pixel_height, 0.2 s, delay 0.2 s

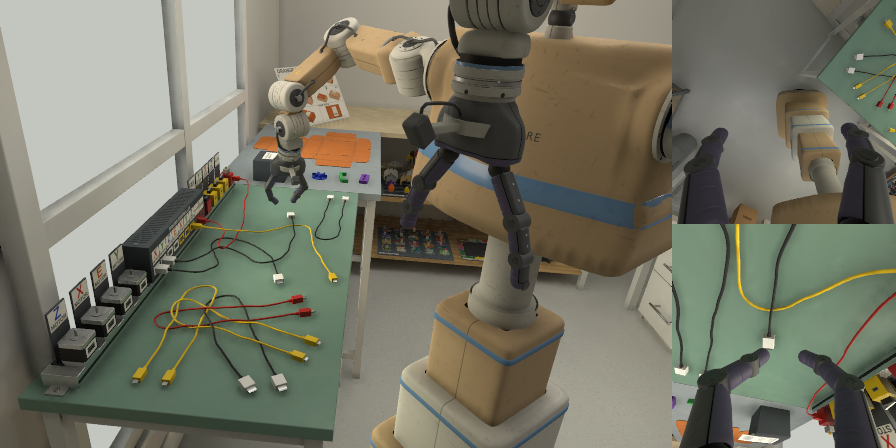R -116 511 1262, -10 95 31, -96 0 -30, 33, tips 0 -25 146, 0 24 147. L 137 220 449, 0 100 0, -58 0 81, 126, tips 0 75 146, 0 -74 147. Base. Camera 583, 2 42 91, 100 -5 0

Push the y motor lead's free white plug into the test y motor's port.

R290199057514513503501t500500500i500500500 L457242363 B500500500
